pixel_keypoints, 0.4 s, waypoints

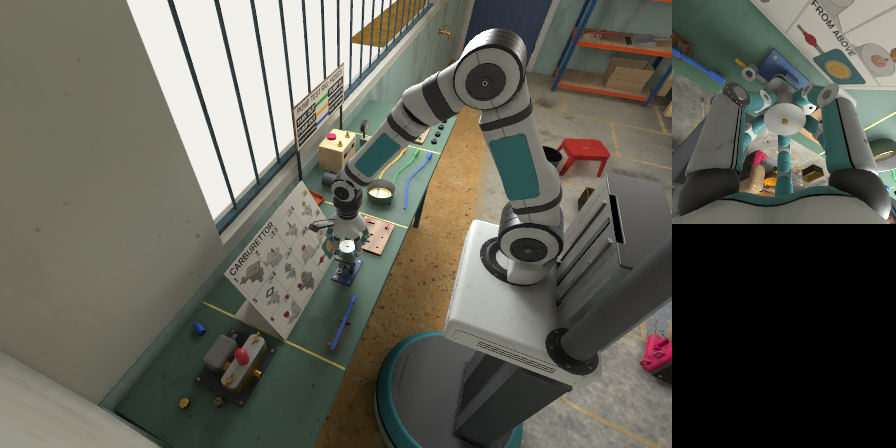R 35 71 1044, 2 68 73, 63 -58 52, 44, tips 0 -28 146, 28 -9 146, 18 25 146, -18 25 146, -28 -9 146. Base. Camera 935, -1 -68 -73

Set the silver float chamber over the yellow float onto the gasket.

R510495504506542508515528500t500513494i483508492m489484491r510486493l517505492
